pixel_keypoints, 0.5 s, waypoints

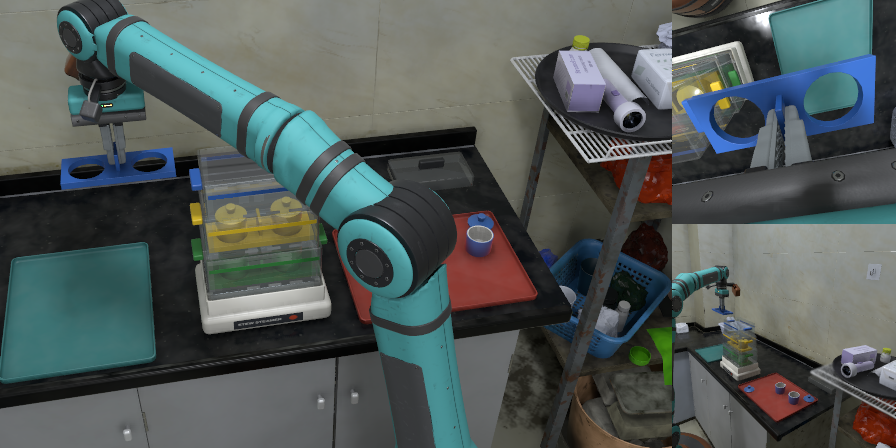R -355 -112 1341, -3 78 63, -98 12 -19, 5. Base. Camera 1893, 2 -76 -65

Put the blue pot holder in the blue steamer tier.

R401249530412353516400355517 B500500500
